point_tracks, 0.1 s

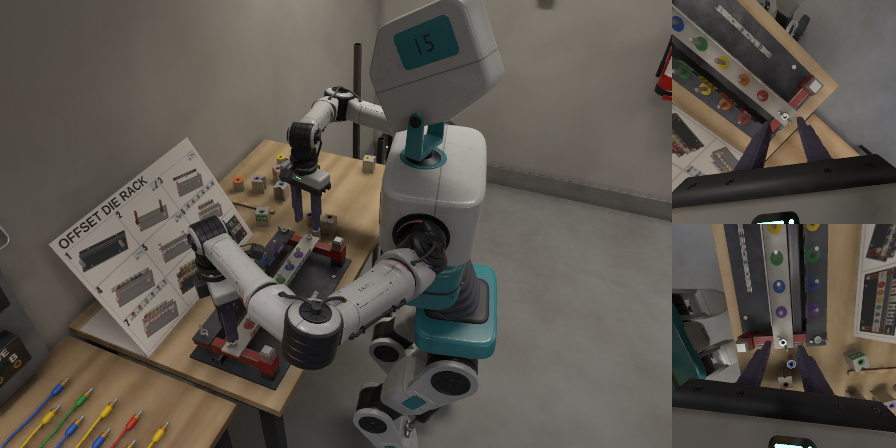R -77 -9 1387, 1 78 63, -81 -36 46, 48. L -233 220 1112, 1 77 63, 45 57 -69, 48. Base. Camera 1004, -1 -77 -63
0: (304.4, 182.9, 1.312)
1: (316.4, 224.4, 1.372)
2: (296.7, 215.3, 1.403)
10: (218.8, 286.6, 1.035)
11: (232.0, 336.5, 1.088)
12: (222.4, 314.4, 1.135)
base: (0.000, 0.000, 0.000)

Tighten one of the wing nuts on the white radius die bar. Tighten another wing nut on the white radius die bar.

0: (305.8, 187.4, 1.319)
1: (318.5, 227.8, 1.381)
2: (297.4, 220.0, 1.408)
10: (220.7, 291.7, 1.042)
11: (235.8, 340.3, 1.096)
12: (223.1, 319.5, 1.141)
